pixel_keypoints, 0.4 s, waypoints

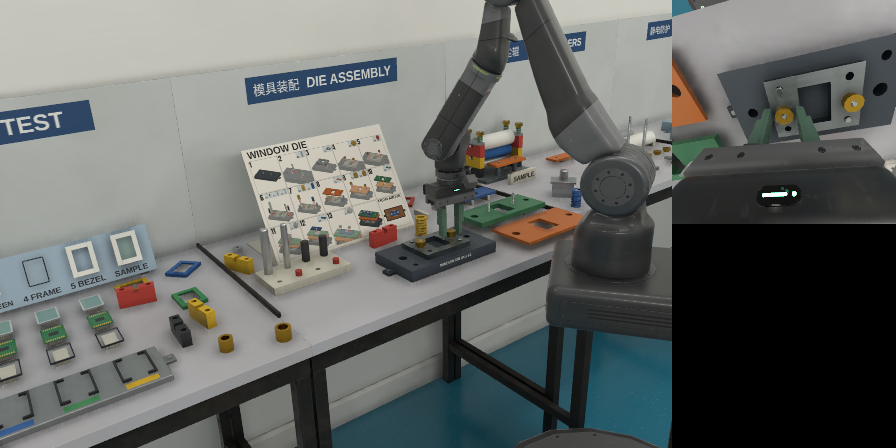R 278 13 1436, 7 93 35, -90 21 -38, 34. Base. Camera 600, -7 -93 -35

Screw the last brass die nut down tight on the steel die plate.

R612436500616505495609507504 B500500500
